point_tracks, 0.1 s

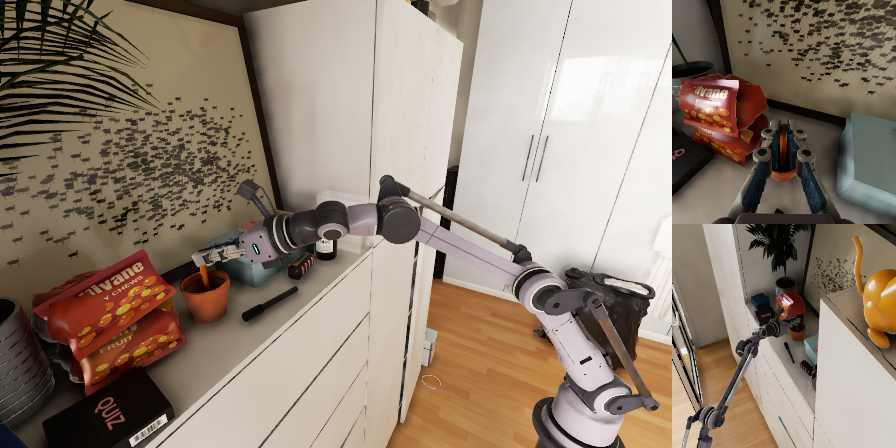R -226 55 535, -93 25 28, 18 -36 92, 9. Camera 375, 0 -93 -37
0: (265.2, 237.8, 0.502)
1: (201.4, 258.1, 0.522)
2: (210.6, 250.7, 0.548)

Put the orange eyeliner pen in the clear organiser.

0: (266.3, 232.3, 0.498)
1: (203.0, 250.5, 0.522)
2: (209.6, 245.6, 0.540)
